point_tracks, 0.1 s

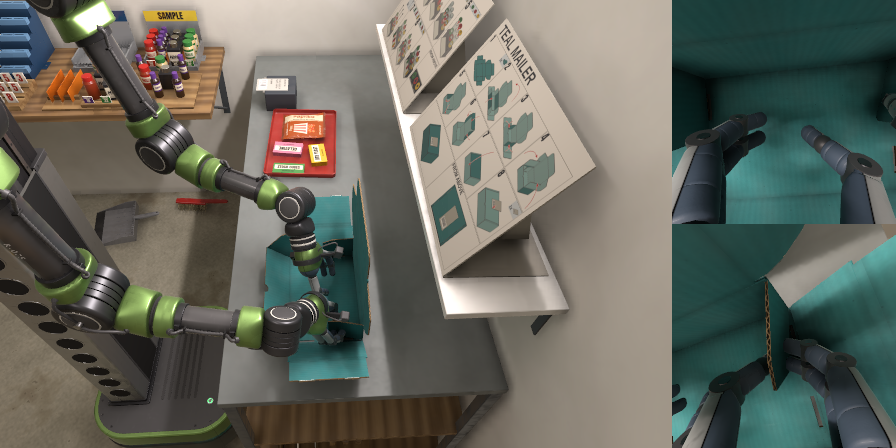R 3 247 1034, 43 48 77, -14 87 -47, 0, tips 0 -7 144, 12 6 145, -12 7 146. L -25 145 1111, 33 59 74, -12 80 -59, 38, tips 0 28 145, 12 -27 146, -12 -28 147. Base. Camera 1806, 2 -64 -77
0: (312.3, 311.4, 0.942)
1: (336.7, 323.9, 1.039)
2: (335.5, 332.2, 1.030)
3: (0.000, -0.007, 0.144)
4: (0.012, 0.006, 0.145)
5: (-0.012, 0.007, 0.146)
10: (307.2, 254.9, 1.022)
11: (323.5, 290.5, 1.094)
12: (326.5, 270.4, 1.128)
13: (0.000, 0.028, 0.145)
14: (0.012, -0.027, 0.146)
15: (-0.012, -0.028, 0.147)
base: (0.000, 0.000, 0.000)

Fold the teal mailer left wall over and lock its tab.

0: (312.6, 313.7, 0.950)
1: (336.0, 325.9, 1.047)
2: (334.8, 334.2, 1.038)
3: (0.000, 0.018, 0.129)
4: (0.012, -0.014, 0.135)
5: (-0.012, -0.014, 0.135)
10: (296.1, 244.3, 1.002)
11: (313.6, 281.3, 1.073)
12: (320.3, 260.4, 1.104)
14: (0.012, -0.028, 0.146)
